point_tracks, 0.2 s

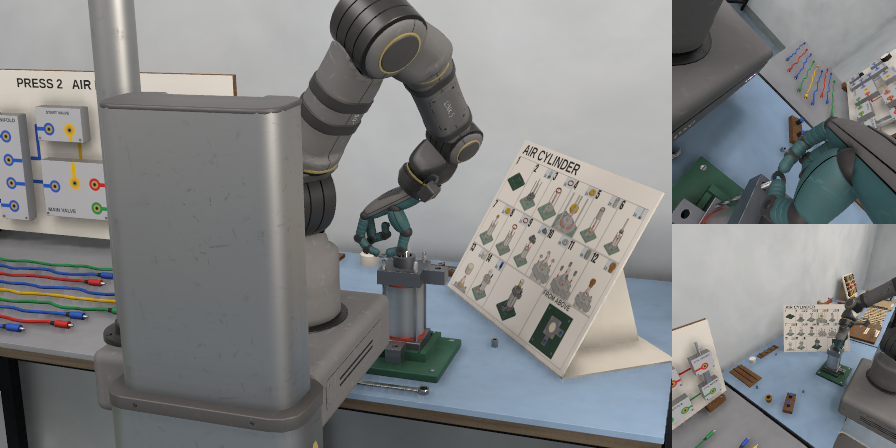R 69 50 1463, 2 96 27, -90 -10 43, 4, tips 14 27 91, 16 49 92, 6 38 53. Base. Camera 1414, -2 -96 -27
0: (380.8, 177.7, 1.431)
1: (389.1, 257.2, 1.458)
2: (374.3, 255.4, 1.468)
3: (0.014, 0.027, 0.091)
4: (0.016, 0.049, 0.092)
5: (0.006, 0.038, 0.053)
base: (0.000, 0.000, 0.000)

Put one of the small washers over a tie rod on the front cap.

0: (381.2, 178.1, 1.431)
1: (388.2, 257.4, 1.460)
2: (375.9, 255.9, 1.468)
3: (0.016, 0.035, 0.086)
4: (0.017, 0.040, 0.087)
5: (0.006, 0.038, 0.052)
